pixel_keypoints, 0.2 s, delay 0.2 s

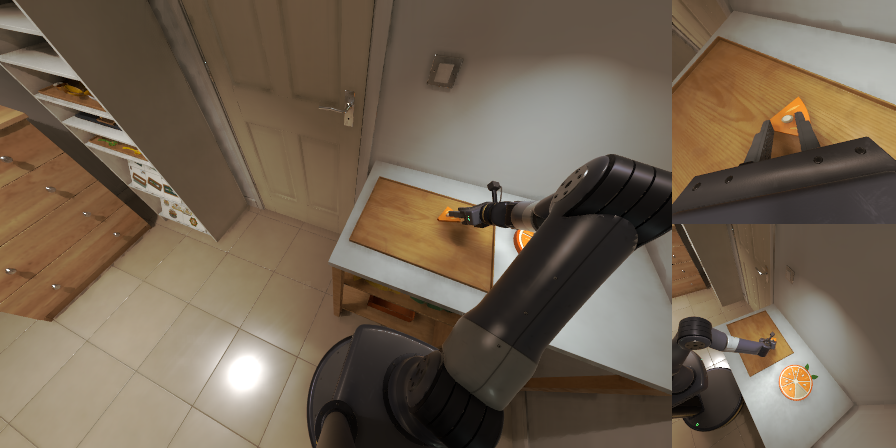R 439 -44 813, -26 -9 96, 93 -30 22, 33. Base. Camera 700, 0 -58 -81

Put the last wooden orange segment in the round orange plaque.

R640485552607486546618480545 B500500500
